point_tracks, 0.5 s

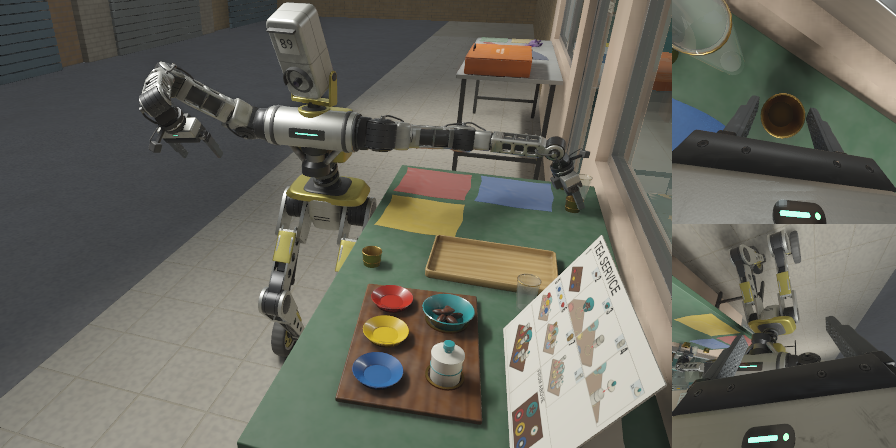R -376 -198 1467, 33 50 80, -91 -5 41, 110. L 792 -77 1743, 50 77 41, 3 45 -89, 67. Base. Camera 755, 0 -89 -45
0: (175.1, 123.8, 1.371)
1: (219.1, 151.7, 1.440)
2: (181.5, 151.8, 1.494)
10: (563.1, 170.3, 1.694)
11: (580.5, 205.2, 1.704)
12: (569.1, 194.3, 1.782)
base: (0.000, 0.000, 0.000)

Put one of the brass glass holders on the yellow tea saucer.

10: (563.1, 170.2, 1.694)
11: (579.8, 204.5, 1.709)
12: (569.7, 194.8, 1.777)
